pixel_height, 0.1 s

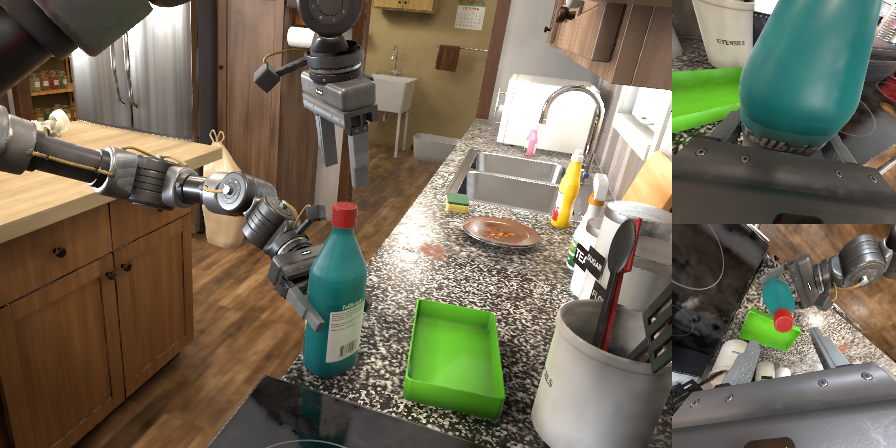R 26 180 657, 17 97 16, -49 -6 87, 71. L 42 403 656, 61 34 -71, -76 0 -65, 87. Camera 500, 3 37 93, 100 -8 0

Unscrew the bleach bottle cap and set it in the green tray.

R344179300489500511489 L340310098500500500490
